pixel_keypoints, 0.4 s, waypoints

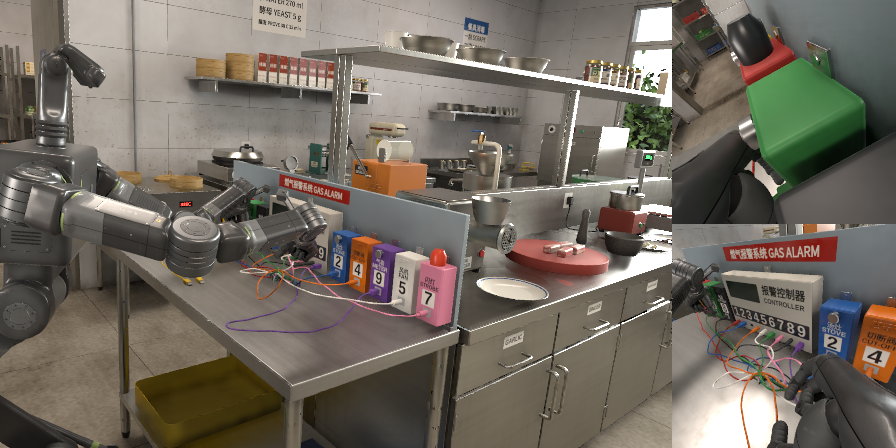R -142 86 1412, -62 62 48, 51 -15 85, 14, tips 17 27 106, 17 67 108, 6 43 74, -10 40 66, -22 39 59. L -355 36 1985, 11 93 34, 61 20 -76, 28, tips 13 -25 123, 23 -68 125, 6 -67 126, -10 -41 60, -22 -40 55. Base. Camera 526, 6 -98 -21

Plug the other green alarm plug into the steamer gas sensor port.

R473506500444548503450545498t500500500i500500500m500500500r500500499l500500500 L401468500409514502404511497t502498501i500502500m500500500r500500505l501501504 B500500500
